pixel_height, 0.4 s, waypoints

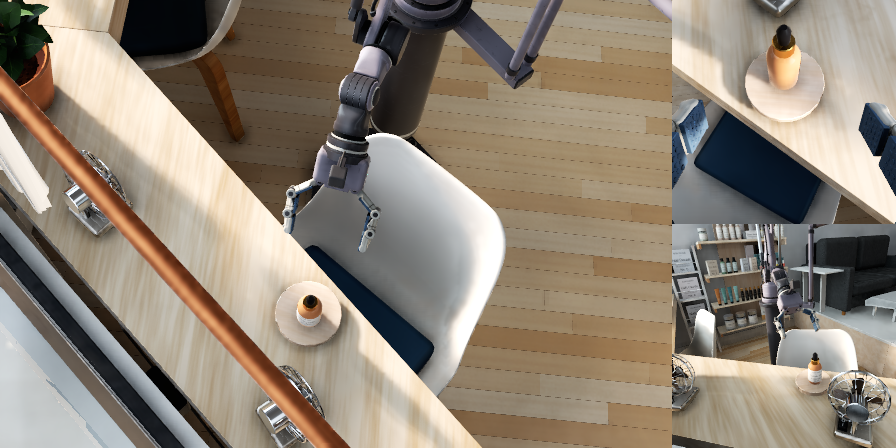R 57 1254 481, -18 65 -74, -97 1 24, 106. Camera 1389, 5 93 38, 100 -6 0

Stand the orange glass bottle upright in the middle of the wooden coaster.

R326232148500500500500
